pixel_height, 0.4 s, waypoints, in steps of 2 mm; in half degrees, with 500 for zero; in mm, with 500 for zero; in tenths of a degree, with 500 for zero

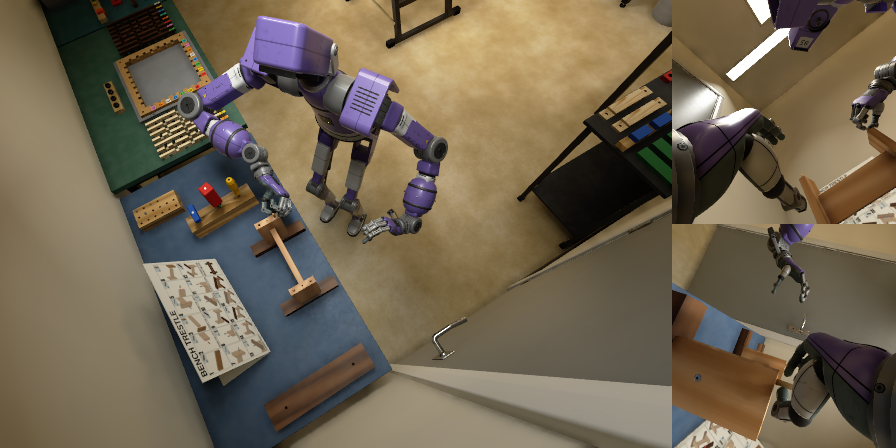R -280 1099 459, -23 38 -90, 97 0 -25, 10, tips 18 29 107, 18 65 108, 7 44 73, -10 40 65. L 32 1179 413, -86 -1 -52, 2 100 -5, 87, tips 15 4 124, 21 -98 125, 4 -98 125, -12 -98 122. Base. Camera 2111, -6 93 36, 100 6 0

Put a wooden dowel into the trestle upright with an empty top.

R273212510500500500501t500500500i500500500m500500501r500500501 L365235466500500500501t500500500i500499500m500500500r500500500 B501500500
